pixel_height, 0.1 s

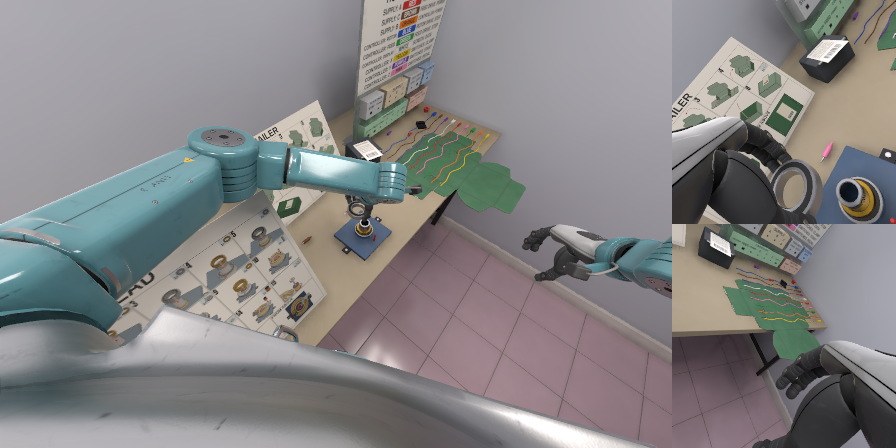R 435 443 215, 0 100 0, 24 0 97, 57, tips 15 11 124, 24 83 125, 6 83 125. L 65 501 408, -1 100 -1, 43 0 -90, 55, tips 16 -13 125, 24 -83 126, 6 -83 125. Base. Head 14 55. Camera 666, 0 82 58, 100 0 0

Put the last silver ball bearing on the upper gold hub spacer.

R535260222500500500501t500500500i500501500m500501500 L363212129501511499485t501487499i499506500m500507499 B500500500
